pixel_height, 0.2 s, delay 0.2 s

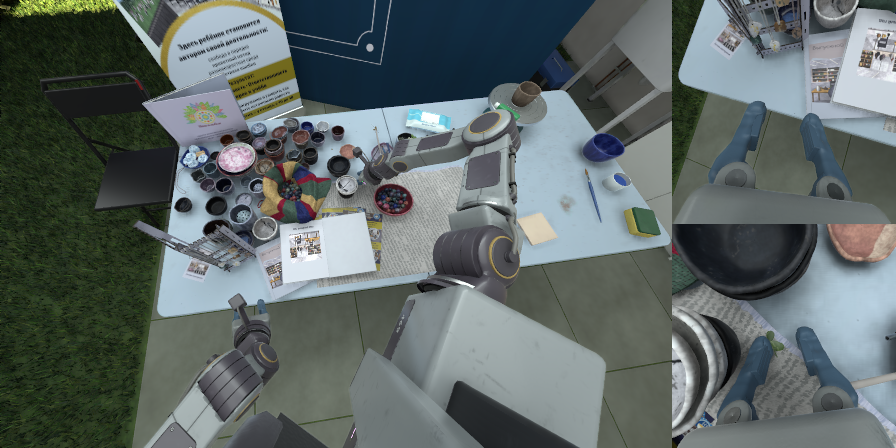R 85 718 463, -38 87 33, 50 -11 86, 24. L -207 577 6, -39 74 54, 92 34 21, 34. Base. Camera 738, 0 93 36, 100 0 0

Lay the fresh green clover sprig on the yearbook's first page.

R358175020501495500500 L249307161 B500500500
